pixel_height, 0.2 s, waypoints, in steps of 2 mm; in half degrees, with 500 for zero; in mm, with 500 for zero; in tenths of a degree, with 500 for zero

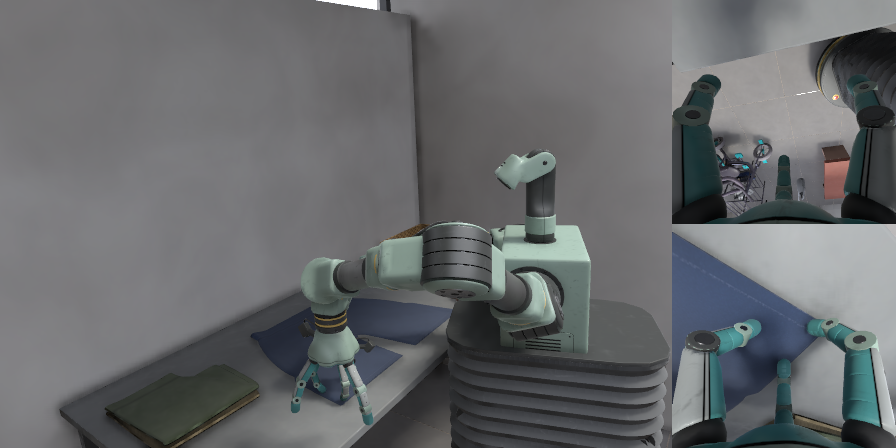R -54 695 1106, 0 100 0, -63 0 -78, 60, tips 0 -38 146, 33 19 146, -33 19 147. L -41 541 823, 0 100 0, 36 0 93, 142, tips 0 82 147, 71 -41 147, -71 -41 147. Base. Camera 1492, -2 24 97, 100 8 0

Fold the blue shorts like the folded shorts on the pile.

R337387397500498500501t500500500i501500500m501500500 L337398476500500500500 B500501500
